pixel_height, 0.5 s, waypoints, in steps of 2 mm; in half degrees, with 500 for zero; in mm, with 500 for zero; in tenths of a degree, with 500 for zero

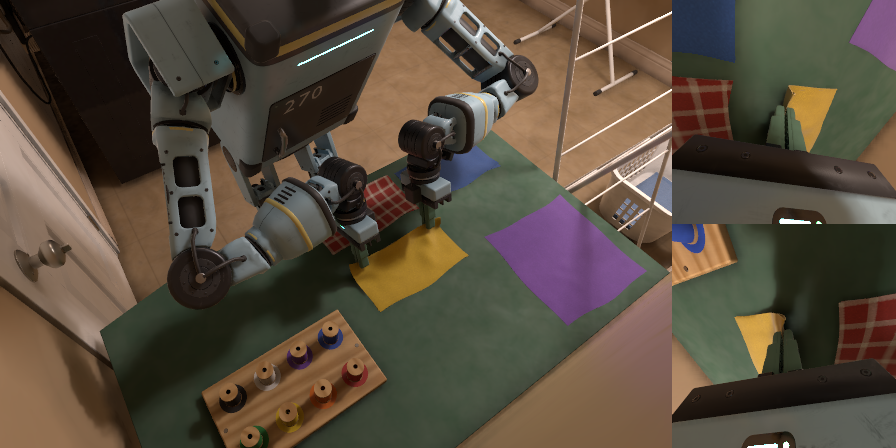R 56 806 481, 21 93 -29, -52 36 77, 2. L 212 810 585, 19 93 -31, 51 -36 -78, 2. Base. Camera 1645, 0 81 58, 100 0 0

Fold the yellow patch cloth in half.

R356257413495500496498 L421220410494500495498 B500500500
